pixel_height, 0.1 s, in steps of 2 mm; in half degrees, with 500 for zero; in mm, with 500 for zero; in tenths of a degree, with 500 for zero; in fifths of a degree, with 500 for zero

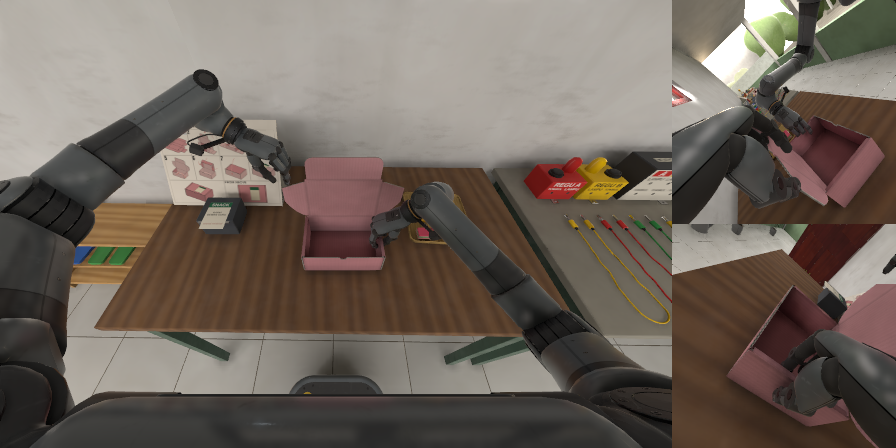R 139 592 398, -1 100 2, -100 -1 4, 0, tips 16 39 123, 25 59 123, 6 45 60, -14 43 56. L -150 401 478, 30 95 -2, -91 29 29, 19, tips 16 -22 123, 26 -71 125, 6 -44 75, -13 -40 66. Base. Head 0 52. Camera 1426, 0 78 63, 100 0 0

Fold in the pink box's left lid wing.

R379245408497500500500t502516494i499490497m500499503r500500500 L279173514501518499500t500499500i500499500m500500500r500500499 B500500500
